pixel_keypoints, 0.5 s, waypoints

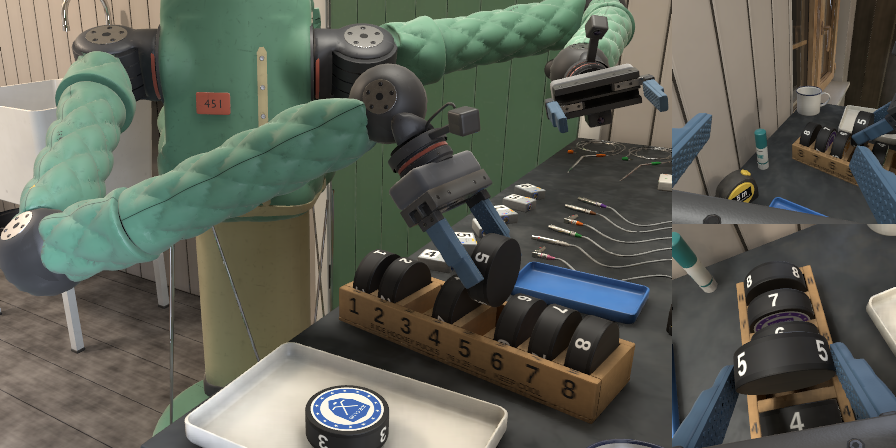R 164 41 732, 51 84 -17, -67 26 -70, 72. L 351 -143 879, -12 44 -89, -96 19 23, 110. Camera 397, 0 -94 -34

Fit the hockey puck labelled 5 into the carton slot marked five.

R592429505669551501631586511 L752296500720349500825315500
